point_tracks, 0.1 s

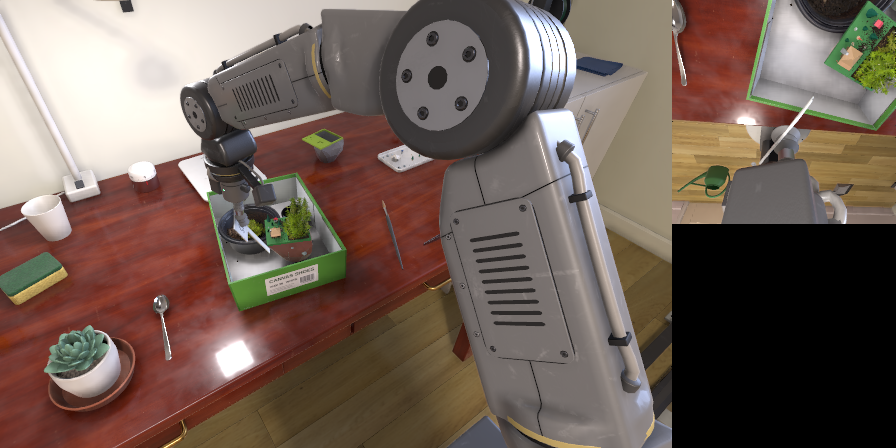R -154 -3 631, -1 76 65, 59 -52 62, 40. Base. Camera 582, 1 -76 -65
0: (228.4, 157.2, 0.553)
1: (226.7, 231.1, 0.613)
2: (254.0, 212.1, 0.650)
base: (0.000, 0.000, 0.000)

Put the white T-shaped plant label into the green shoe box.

hold
